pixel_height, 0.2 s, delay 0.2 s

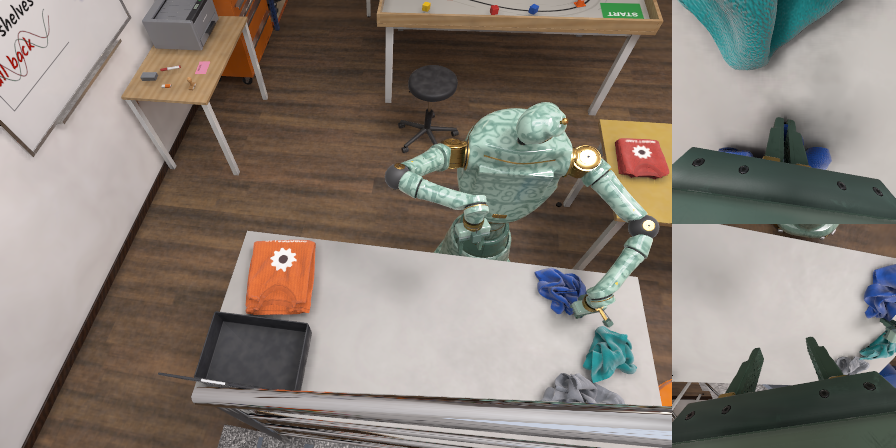R 363 1422 760, 4 97 -22, 98 0 18, 60. L 823 1745 607, 1 100 1, -99 1 -17, 4. Base. Camera 1766, -8 85 53, 100 9 0

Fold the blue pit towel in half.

R469247343 L579313034500500500502 B500500500
